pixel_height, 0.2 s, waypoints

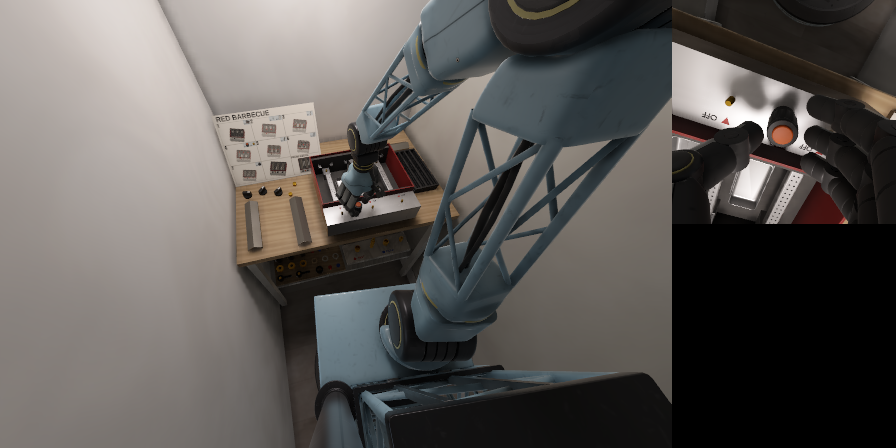R 80 639 498, 0 100 1, -85 1 -53, 37, tips 0 -31 176, 30 28 178, 0 29 178, -30 28 178. Base. Camera 795, 0 84 54, 100 0 0

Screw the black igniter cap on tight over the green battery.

R357202156500455500499t500500500i500499500m500500500r500500500 B500500500
